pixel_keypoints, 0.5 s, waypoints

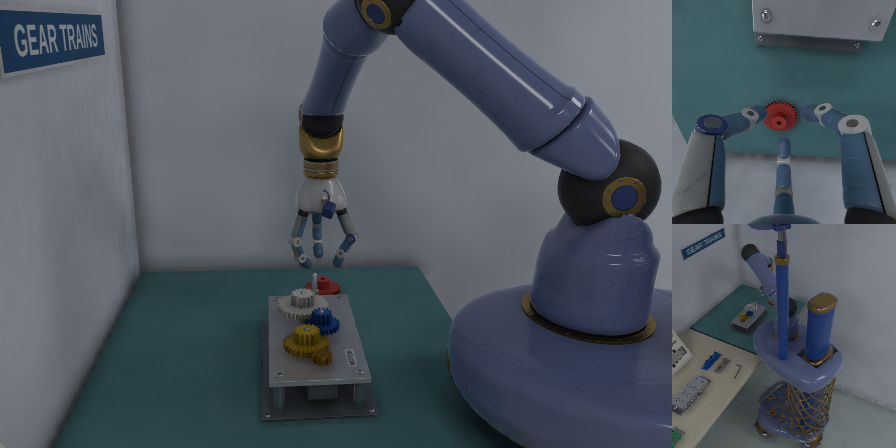R -27 58 1068, -1 95 32, -94 -12 33, 45, tips 0 -31 147, 26 15 146, -27 15 147. Base. Camera 478, 2 -95 -32

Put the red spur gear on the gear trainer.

R486470541502566539470559539i501500500m500501499 B500500500
